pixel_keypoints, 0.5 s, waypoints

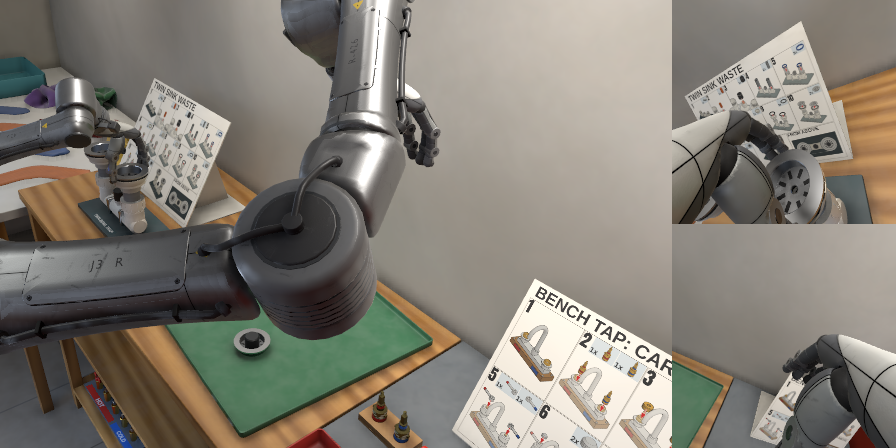R 62 -90 844, -5 86 51, 88 -20 42, 104, tips 9 -10 133, 25 112 135, 7 113 135, -11 113 131. L -494 -130 1448, -4 85 52, -37 47 -80, 84, tips 11 -1 133, 26 -101 136, 7 -102 135, -11 -46 61. Base. Camera 843, 5 -86 -51

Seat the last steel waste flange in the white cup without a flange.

R551276500504413500580392500 L287347500277433497309404503t499506500i500494500m500494500r500502505
